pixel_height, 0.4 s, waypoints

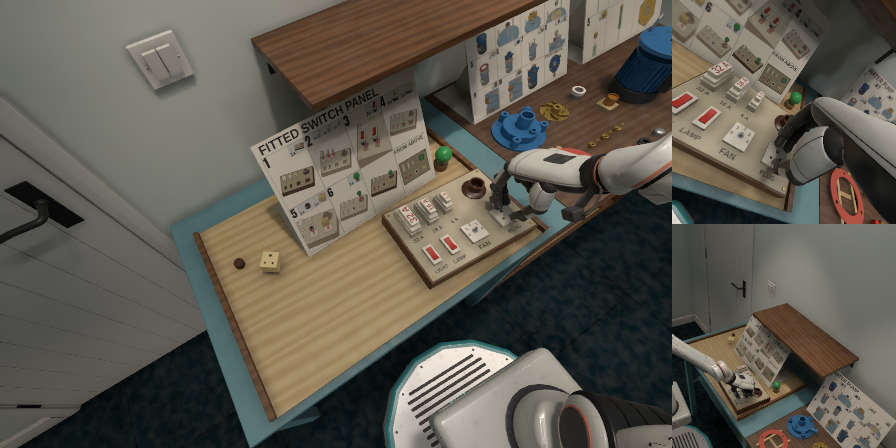R 345 610 390, 0 100 0, -44 0 90, 21, tips 22 45 177, 34 86 178, 9 87 178, -14 57 93, -30 56 84. Base. Camera 701, -8 85 51, 100 9 0

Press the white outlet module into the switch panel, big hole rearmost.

R508207087500500500498t500501500i500501500m499501500r500500501l500500501 B500500500
